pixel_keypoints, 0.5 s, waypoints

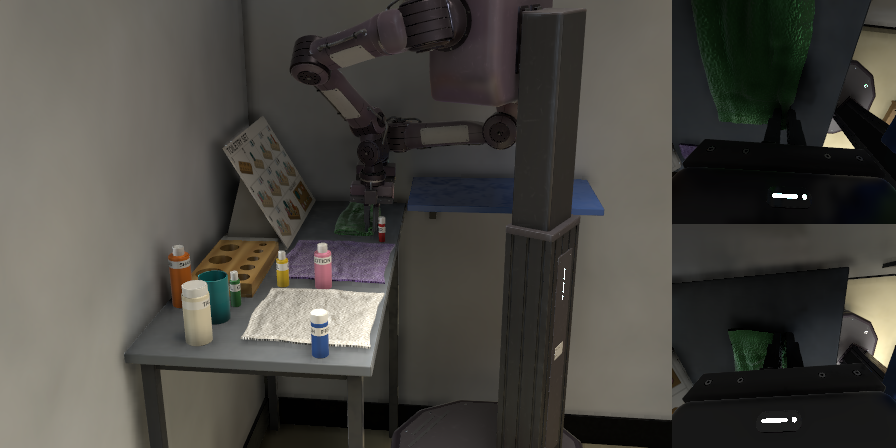R 114 -60 2242, -1 93 38, 99 6 -13, 6. L 94 8 2050, -1 94 33, 99 6 -13, 8. Base. Camera 688, -2 -95 -32

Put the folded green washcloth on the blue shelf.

R537411501525469502548470500 L534439501544504500522502502 B500500500
